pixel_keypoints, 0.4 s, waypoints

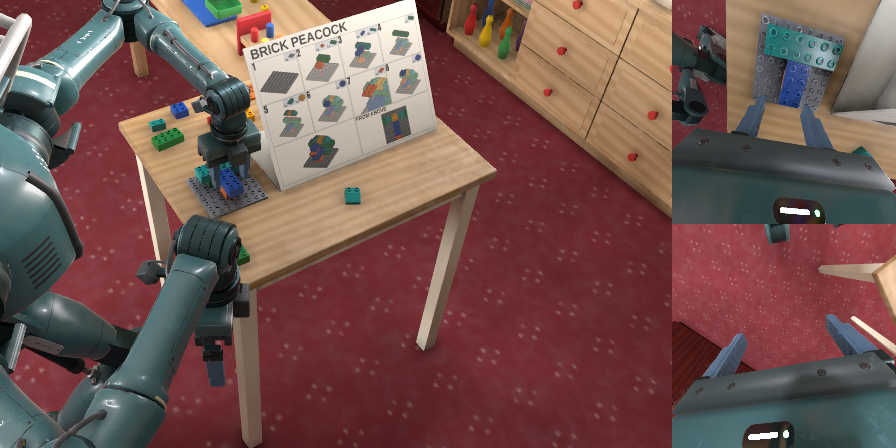R -164 165 1012, -6 68 74, -6 -74 67, 110. L -210 -93 1430, -10 61 78, 84 -36 39, 50. Base. Camera 1077, 6 -68 -74

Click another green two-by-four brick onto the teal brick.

R378596500 L391436450411493450378513449 B500500500
